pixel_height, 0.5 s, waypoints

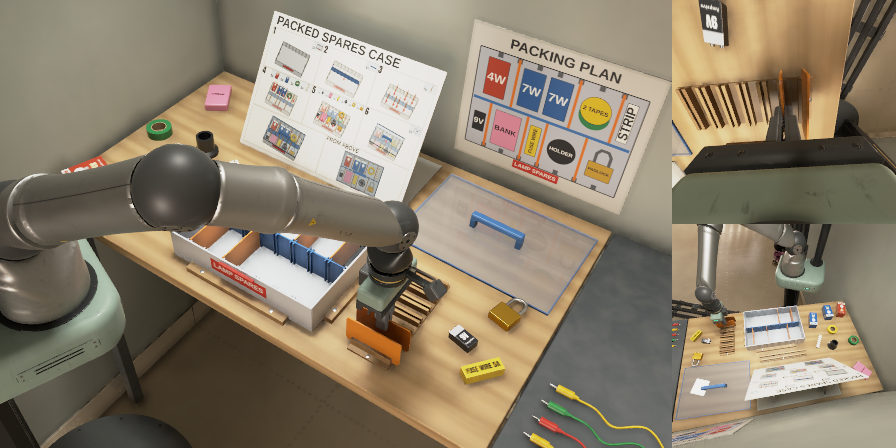R 92 959 751, 0 100 0, -56 0 -83, 2. Base. Camera 1016, 1 70 72, 100 -1 0

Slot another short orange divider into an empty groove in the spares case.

R366282129499524500498
